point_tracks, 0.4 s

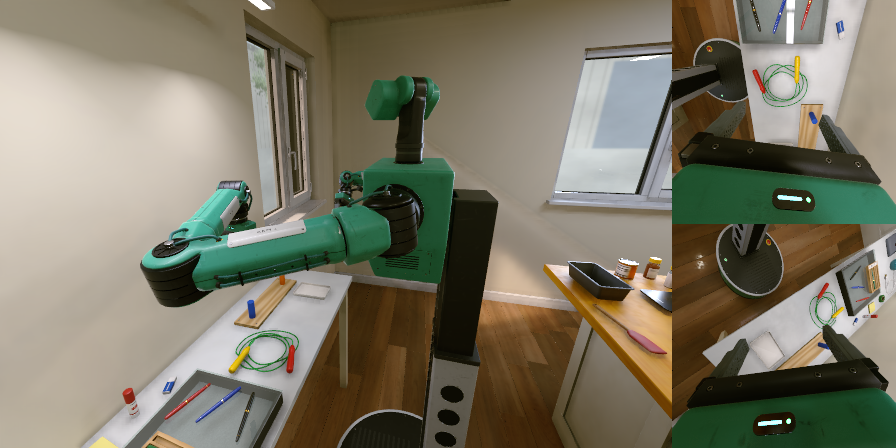R 36 -17 1332, -8 97 -23, -53 -24 -81, 110. L -299 106 887, 1 95 32, -90 -13 43, 110. Base. Camera 1606, -1 -95 -31
0: (344.2, 195.5, 1.360)
1: (349.2, 222.6, 1.384)
2: (335.2, 215.8, 1.279)
10: (236.0, 220.3, 0.849)
11: (225.7, 252.8, 0.914)
12: (256.6, 260.2, 0.859)
base: (0.000, 0.000, 0.000)

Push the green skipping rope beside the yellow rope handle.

done
